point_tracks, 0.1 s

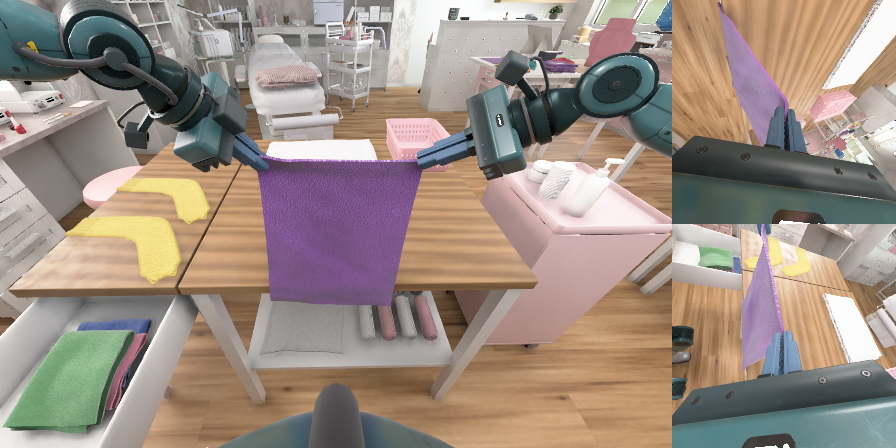R 143 -103 424, -76 21 62, 0 -95 32, 3. L -121 -99 424, 41 31 86, -1 -94 34, 3. Base. Head 0 40. Camera 1280, 0 -77 -64
0: (514.4, 124.6, 0.349)
1: (426.4, 163.9, 0.420)
2: (424.8, 151.5, 0.427)
10: (192.4, 109.1, 0.321)
11: (259.1, 154.0, 0.427)
12: (257.7, 166.5, 0.420)
base: (0.000, 0.000, 0.000)
head: (0.002, 0.700)

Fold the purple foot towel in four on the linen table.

0: (503.9, 126.2, 0.371)
1: (421.5, 161.4, 0.443)
2: (420.4, 150.5, 0.449)
10: (201.1, 113.1, 0.344)
11: (262.4, 153.5, 0.451)
12: (261.4, 164.0, 0.444)
